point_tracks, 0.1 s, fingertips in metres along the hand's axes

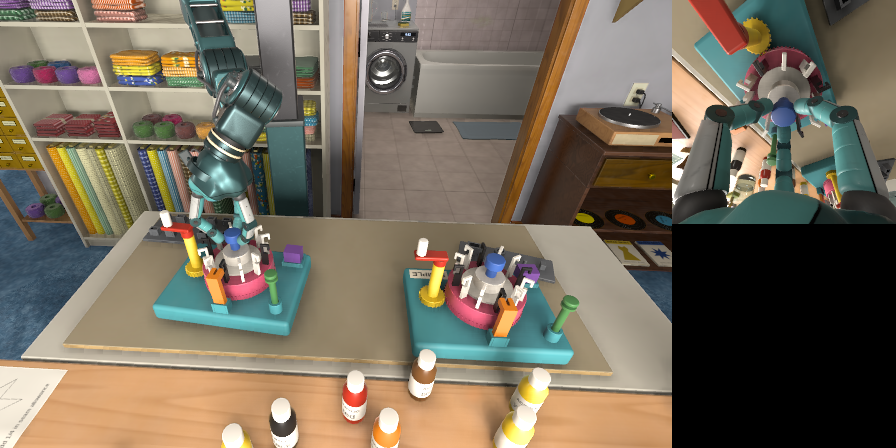R -186 15 656, 0 80 59, 92 -22 31, 30, tips 0 -24 152, 20 11 152, -20 12 152. Base. Camera 559, 0 -80 -59
0: (219.5, 172.3, 0.585)
1: (217.5, 234.5, 0.648)
2: (245.6, 228.1, 0.664)
3 thumb: (0.000, -0.024, 0.152)
4 index: (0.020, 0.011, 0.152)
5 middle: (-0.020, 0.012, 0.152)
base: (0.000, 0.000, 0.000)

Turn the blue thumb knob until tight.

0: (219.5, 172.7, 0.585)
1: (218.4, 237.9, 0.642)
2: (244.5, 225.5, 0.671)
3 thumb: (0.000, -0.025, 0.152)
4 index: (0.020, 0.012, 0.152)
5 middle: (-0.021, 0.012, 0.152)
